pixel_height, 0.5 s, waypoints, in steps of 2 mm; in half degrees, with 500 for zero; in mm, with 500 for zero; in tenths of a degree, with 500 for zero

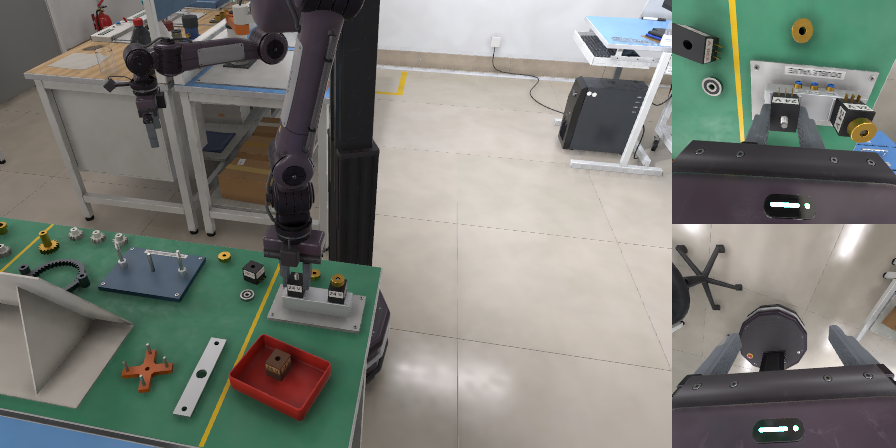R -503 623 1269, 0 100 0, -23 0 97, 110. L -75 687 737, 0 100 0, 98 0 -19, 31. Base. Camera 1560, 0 59 80, 100 -1 0

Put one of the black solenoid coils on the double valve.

R155132469 L296280436500500500520 B500500500
